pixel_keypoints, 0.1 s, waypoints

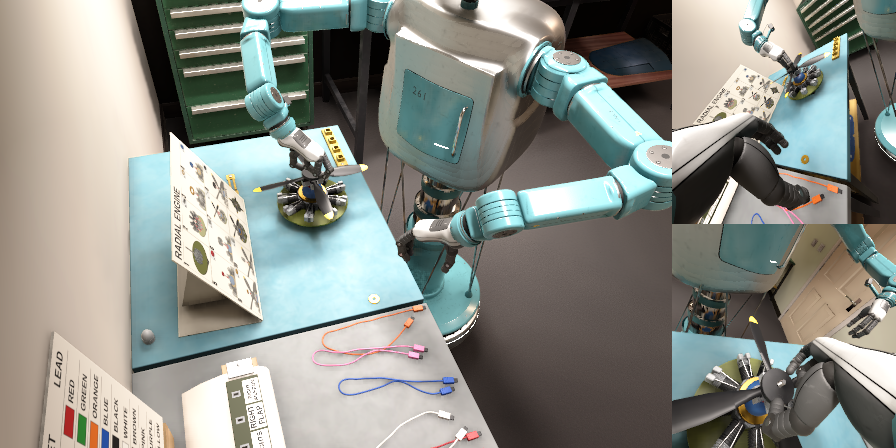R -63 -123 1279, 0 64 77, 88 37 -31, 26, tips 16 19 107, 16 75 108, 6 45 64. L 184 72 1028, -2 69 72, 88 35 -32, 63, tips 15 -8 125, 22 -86 126, 4 -85 125. Base. Camera 962, 2 -69 -72

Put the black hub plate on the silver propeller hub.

R472374504469425502479431505t500506498i501493498m500500500 L599490500610564499570539501t500501500i500500500m500500500 B500500500
